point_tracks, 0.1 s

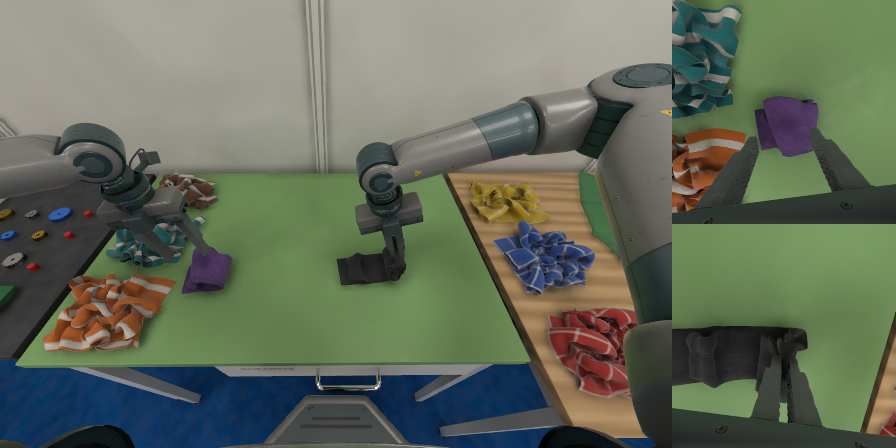R 150 67 614, 30 63 72, 95 -22 -21, 8. L -341 63 566, 8 65 75, 99 -16 4, 70. Base. Head 0 48. Camera 1370, 0 -67 -75
0: (388.6, 219.2, 0.528)
1: (390.0, 251.2, 0.617)
2: (401.4, 249.0, 0.611)
10: (152.0, 215.1, 0.476)
11: (205.2, 247.5, 0.568)
12: (165.4, 254.0, 0.565)
base: (0.000, 0.000, 0.000)
head: (0.001, 0.838)

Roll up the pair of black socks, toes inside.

0: (374.7, 223.9, 0.530)
1: (385.0, 252.8, 0.618)
2: (394.7, 249.7, 0.611)
10: (152.2, 215.0, 0.476)
11: (205.3, 247.5, 0.568)
12: (165.5, 253.9, 0.565)
